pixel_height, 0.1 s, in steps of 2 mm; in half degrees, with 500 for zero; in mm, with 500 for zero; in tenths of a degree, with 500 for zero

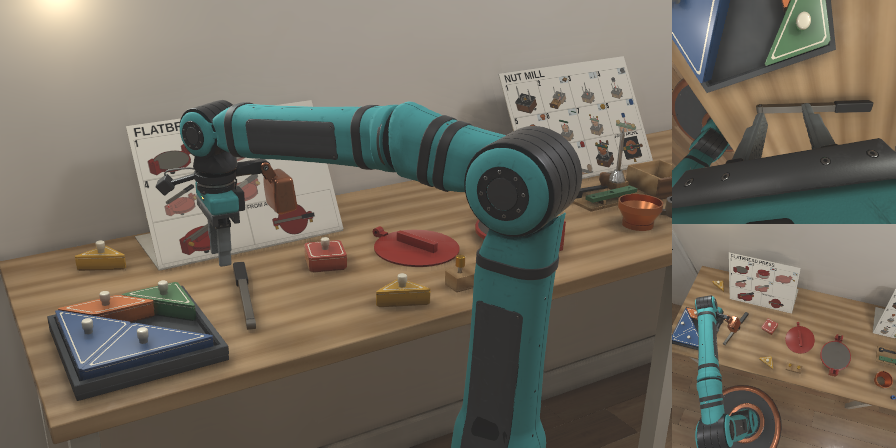R -211 605 1313, -1 100 0, -38 -1 92, 46. Base. Camera 1593, -1 39 92, 100 2 0

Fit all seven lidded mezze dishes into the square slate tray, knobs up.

R263249494500492499500 B500500500
